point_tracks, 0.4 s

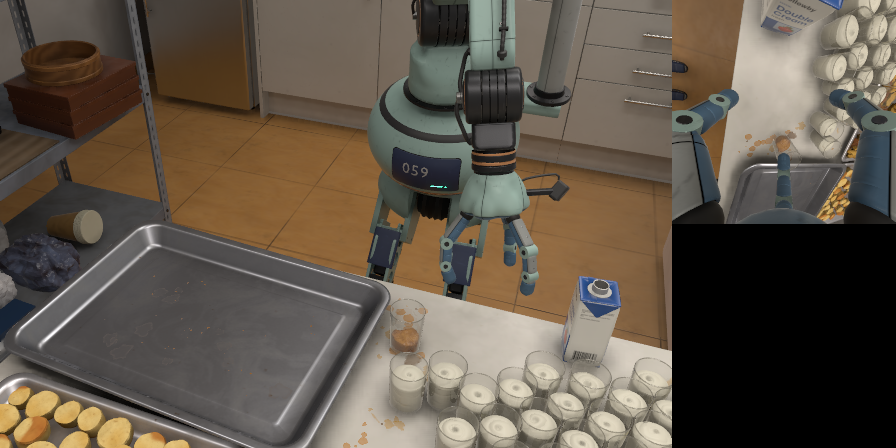R 229 69 941, 8 96 28, -54 27 -80, 111, tips 0 -64 146, 55 32 147, -55 31 146. Camera 720, 1 -82 -58
0: (493.0, 190.1, 0.908)
1: (509.0, 256.7, 0.993)
2: (477.3, 287.0, 0.889)
3: (0.000, -0.064, 0.146)
4: (0.055, 0.032, 0.147)
5: (-0.055, 0.031, 0.146)

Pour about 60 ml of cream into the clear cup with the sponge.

0: (532.3, 178.6, 0.963)
1: (553.7, 256.2, 1.014)
2: (516.9, 263.9, 0.914)
3: (0.000, -0.063, 0.146)
4: (0.055, 0.031, 0.146)
5: (-0.055, 0.032, 0.146)
